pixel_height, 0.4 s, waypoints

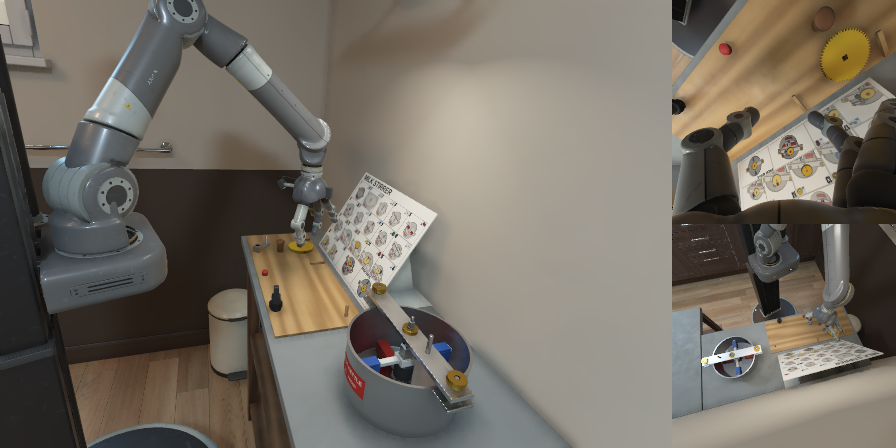R -46 407 972, 1 100 1, 39 -1 92, 66, tips 0 -46 176, 30 123 159, 0 44 178, -30 125 157. Camera 525, 3 36 93, 100 -9 0

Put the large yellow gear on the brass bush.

R302229077501490501501t500500500i500502498m500501500r500499500
